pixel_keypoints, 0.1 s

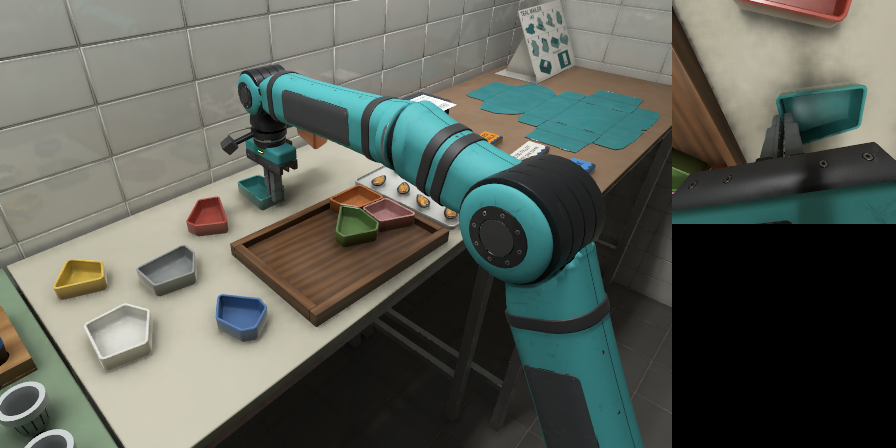R -131 -64 994, 0 82 57, -70 -41 59, 4. Camera 539, 0 -82 -57

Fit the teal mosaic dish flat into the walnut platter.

R434372497440453499434448496
